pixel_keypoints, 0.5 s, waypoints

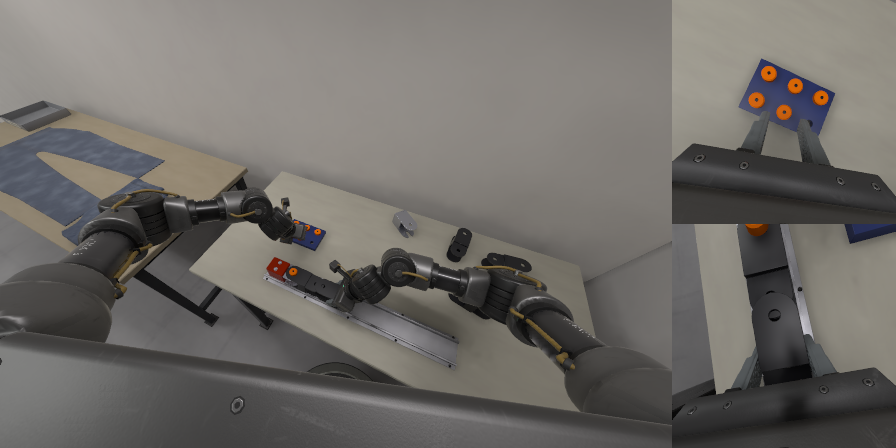R -6 226 724, -45 37 81, 42 -72 56, 52. L -145 37 827, 10 18 98, 97 18 -14, 40. Base. Camera 745, 0 -62 -79

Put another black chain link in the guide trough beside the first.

R511592507490613511497588501 L450506501 B500500500
